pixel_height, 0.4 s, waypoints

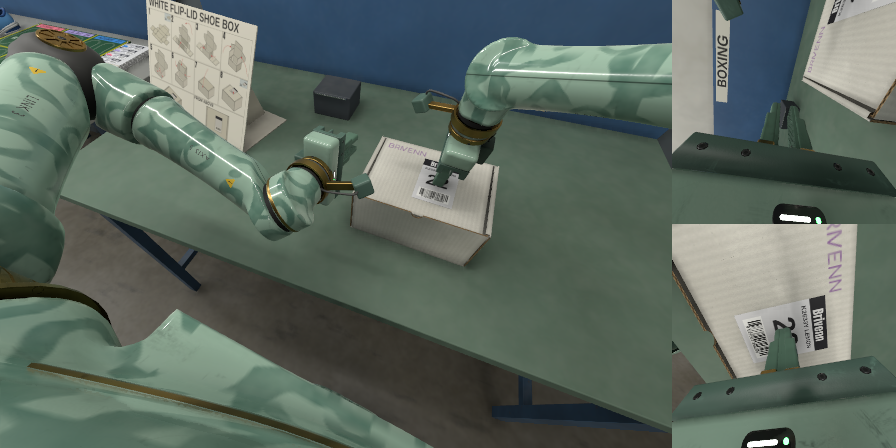R 204 375 370, -2 99 12, 38 -11 92, 0. L 25 314 398, 47 20 86, -7 98 -19, 12. Base. Head 25 55. Camera 503, 0 82 57, 100 0 0

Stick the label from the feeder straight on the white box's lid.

R440177138500500500500 L329122209500500500500 B500500500 E499500
